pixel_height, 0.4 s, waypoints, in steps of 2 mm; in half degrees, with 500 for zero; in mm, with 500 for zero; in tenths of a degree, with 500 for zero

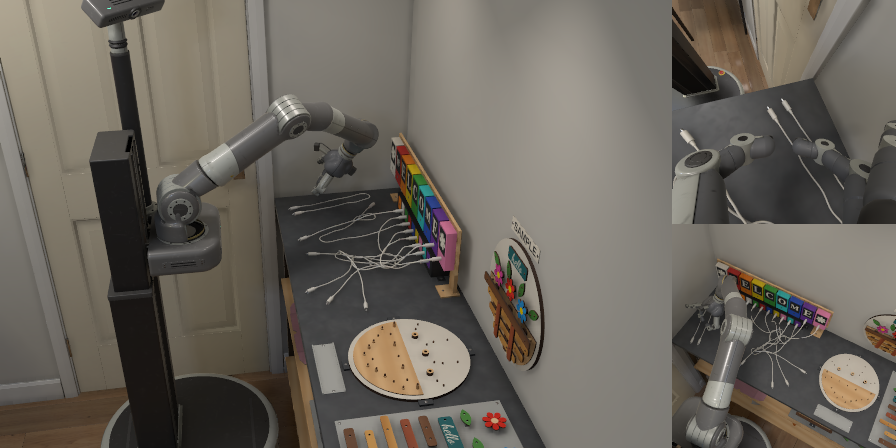R -73 1184 2284, -56 81 21, 21 -11 97, 20, tips 0 -23 158, 30 125 157, 0 20 160, -30 125 157. Base. Camera 2144, 0 50 86, 100 1 0

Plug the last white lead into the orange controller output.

R309192466500464502501t500500500m500500500r500500500 B500500500
